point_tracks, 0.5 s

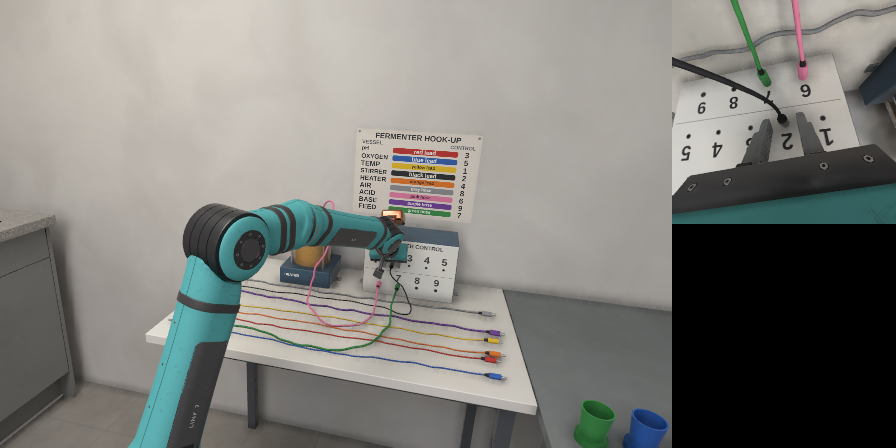R 178 129 1384, 19 44 88, -97 -4 24, 34. Camera 652, 4 -95 -30
0: (387.0, 248.3, 1.279)
1: (398.7, 263.4, 1.377)
2: (381.9, 262.3, 1.390)

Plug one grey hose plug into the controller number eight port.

0: (389.1, 241.0, 1.257)
1: (402.2, 257.3, 1.353)
2: (385.2, 255.9, 1.368)
